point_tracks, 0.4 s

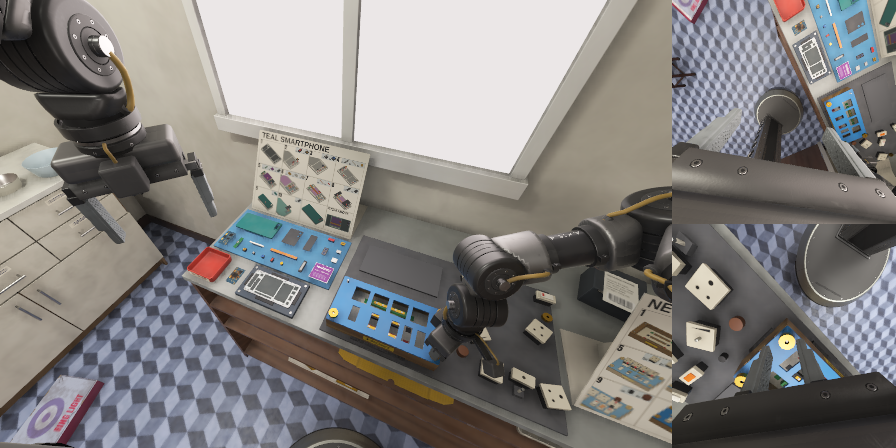R 237 281 606, 0 69 72, -81 42 -40, 33. L -239 -7 377, 0 69 72, 91 -31 29, 110. Base. Camera 1535, 0 -69 -72
0: (457.4, 325.3, 0.519)
1: (447.5, 340.3, 0.617)
2: (432.0, 354.7, 0.595)
10: (113.8, 140.2, 0.290)
11: (212.8, 205.0, 0.396)
12: (111.6, 233.1, 0.358)
base: (0.000, 0.000, 0.000)

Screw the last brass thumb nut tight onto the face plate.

0: (487.4, 308.0, 0.524)
1: (466.3, 320.3, 0.630)
2: (465.0, 344.6, 0.592)
10: (113.3, 140.1, 0.290)
11: (212.7, 205.0, 0.396)
12: (111.2, 233.1, 0.357)
